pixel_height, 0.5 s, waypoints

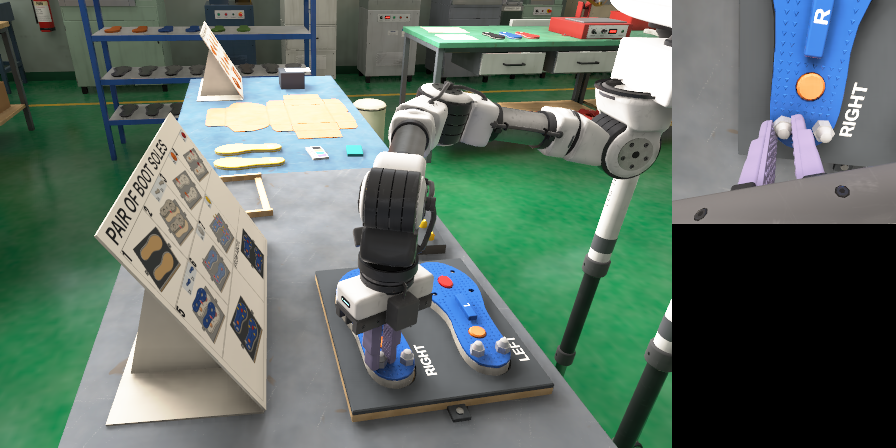R 65 459 488, 0 100 0, 86 0 51, 16. Base. Camera 510, 1 48 88, 100 -2 0

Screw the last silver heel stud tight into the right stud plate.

R379354051500551500515 B500500500
